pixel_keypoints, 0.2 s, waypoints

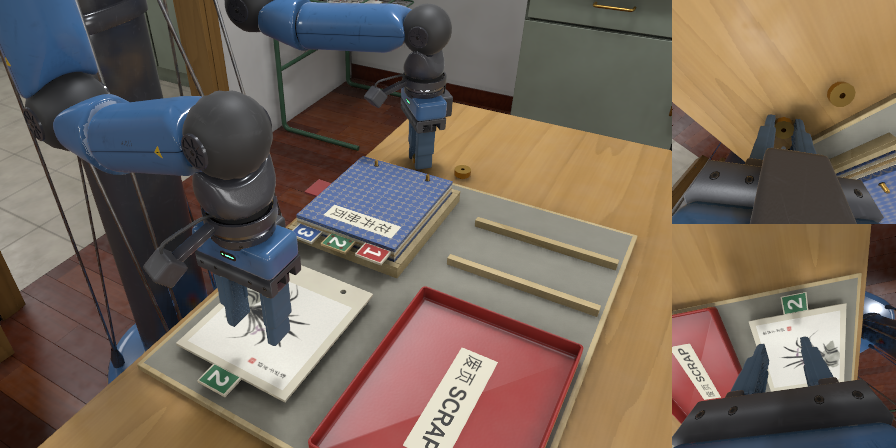R -84 103 650, 4 80 60, -84 -30 45, 45. L 147 -118 1056, 4 80 60, 20 58 -79, 25. Base. Camera 558, -4 -80 -60

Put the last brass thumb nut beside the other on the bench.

R407509502444658500398626501 L586304500589413492577386507 B500501500
